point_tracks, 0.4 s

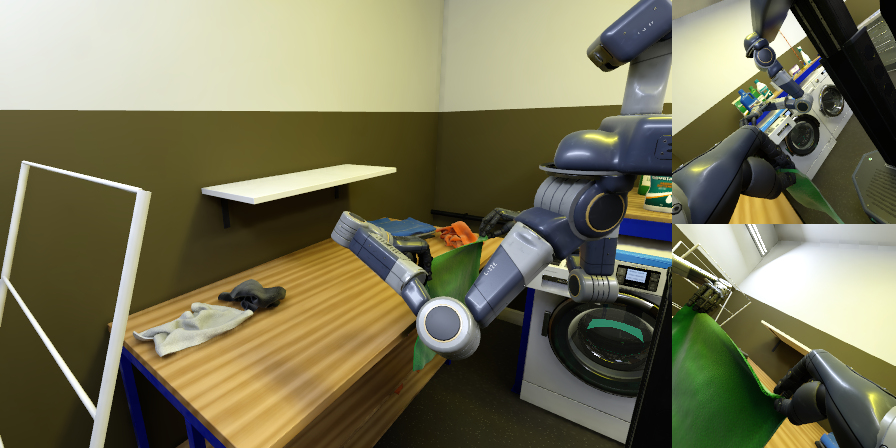R 502 35 1190, -72 66 20, -69 -70 -18, 1, tips 12 36 125, 21 52 126, 4 52 128, -13 47 121, -28 49 109. L 220 128 882, 43 82 38, -84 52 -17, 0, tips 16 -37 125, 22 -53 126, 4 -51 126, -13 -50 123, -28 -49 110. Base. Camera 1354, -3 -96 -28
0: (514.1, 209.3, 1.165)
1: (486.6, 235.6, 1.191)
2: (482.8, 231.2, 1.188)
3: (0.012, 0.036, 0.125)
4: (0.021, 0.052, 0.126)
5: (0.004, 0.052, 0.128)
6: (-0.013, 0.047, 0.121)
7: (-0.028, 0.049, 0.109)
10: (406.4, 235.8, 0.836)
11: (420.1, 276.9, 0.880)
12: (426.6, 272.5, 0.884)
13: (0.016, -0.037, 0.125)
14: (0.022, -0.053, 0.126)
15: (0.004, -0.051, 0.126)
16: (-0.013, -0.050, 0.123)
17: (-0.028, -0.049, 0.110)
base: (0.000, 0.000, 0.000)

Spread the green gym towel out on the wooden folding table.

0: (503.5, 216.3, 1.178)
1: (482.0, 245.9, 1.211)
2: (477.3, 242.8, 1.209)
3: (0.018, 0.068, 0.111)
4: (0.019, 0.034, 0.118)
5: (0.005, 0.039, 0.120)
6: (-0.012, 0.047, 0.122)
10: (401.1, 252.3, 0.853)
11: (414.2, 291.2, 0.900)
12: (420.3, 286.7, 0.905)
13: (0.018, -0.070, 0.110)
14: (0.019, -0.032, 0.117)
15: (0.004, -0.042, 0.121)
16: (-0.011, -0.044, 0.120)
17: (-0.028, -0.049, 0.109)
